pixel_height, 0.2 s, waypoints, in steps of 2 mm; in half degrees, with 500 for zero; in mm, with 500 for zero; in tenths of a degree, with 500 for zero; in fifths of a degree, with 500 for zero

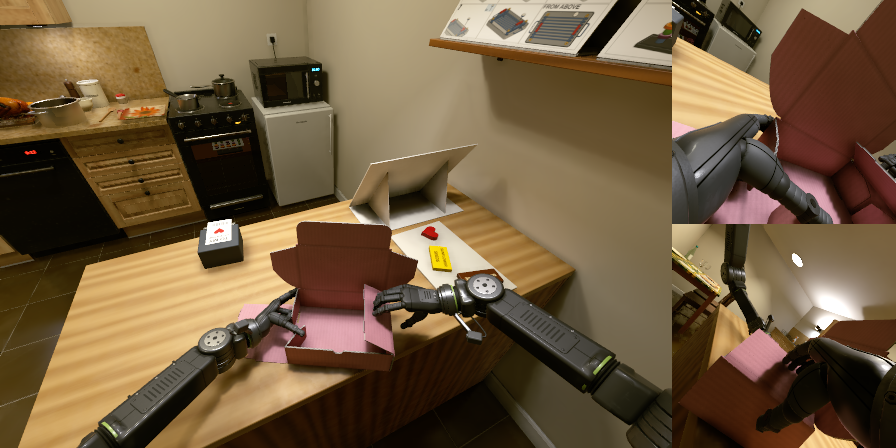R 125 553 342, -57 82 5, -81 -58 7, 71, tips 13 -2 105, 18 82 105, 4 80 105, -10 81 102, -24 82 89. L -80 590 381, 98 19 6, 7 -7 -100, 81, tips 24 25 97, 19 -112 90, 3 -109 100, -8 -31 49, -18 -32 45. Base. Head -4 39. Camera 1485, 0 63 78, 100 0 0

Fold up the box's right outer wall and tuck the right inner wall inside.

R383316461500498495501t501500500i500499500m500501500r500500500l500500500 L303313446502500500500t483499500i500502502m500500500r500500500l501499500 B500500500
